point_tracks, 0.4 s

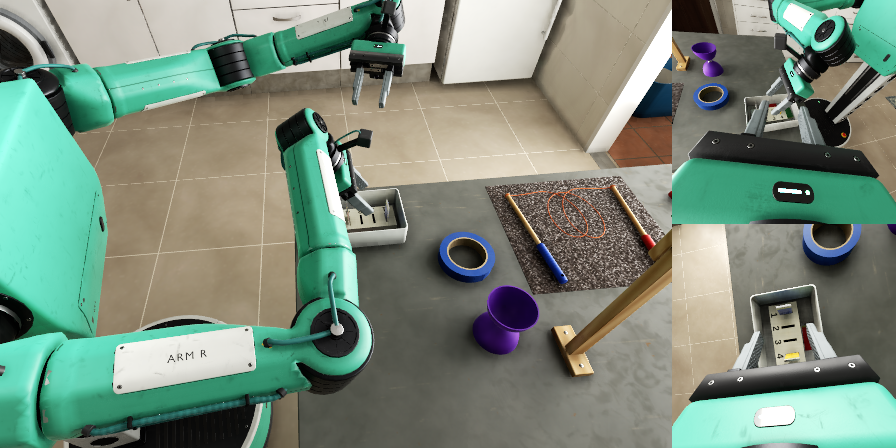R 59 -58 832, 57 47 67, 9 77 -63, 65. L 67 -254 804, -21 95 -22, -97 -17 18, 44. Camera 1507, -3 -63 -78
0: (330.0, 162.7, 0.751)
1: (360.2, 181.3, 0.858)
2: (365.8, 210.6, 0.805)
10: (378.6, 47.6, 0.830)
11: (352.5, 96.4, 0.810)
12: (383.4, 100.0, 0.798)

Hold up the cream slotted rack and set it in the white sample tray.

0: (319.7, 140.3, 0.707)
1: (352.2, 158.7, 0.822)
2: (359.3, 197.3, 0.753)
10: (378.6, 47.6, 0.830)
11: (352.6, 96.5, 0.810)
12: (383.5, 100.0, 0.798)
